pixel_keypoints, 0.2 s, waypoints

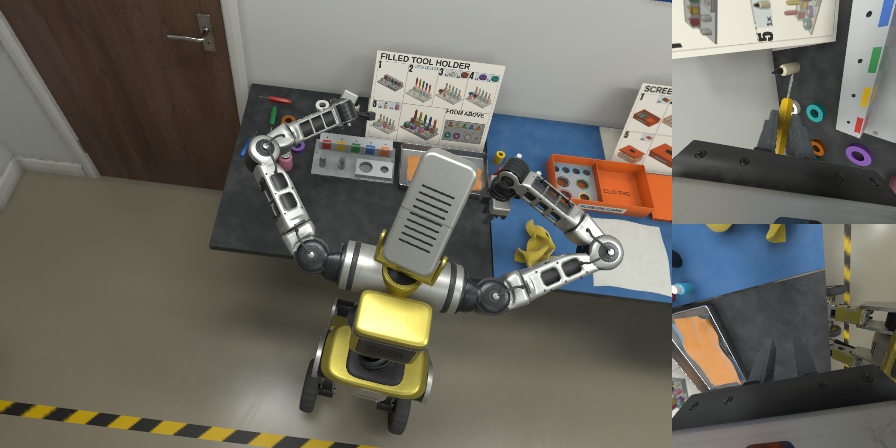R 432 -25 1433, -6 49 87, -11 86 -50, 25. L 25 -382 1629, 1 -29 96, -44 86 27, 17. Base. Camera 1387, 6 -49 -87

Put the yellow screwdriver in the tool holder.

R663451500 L507332499505330497509322500 B500500500
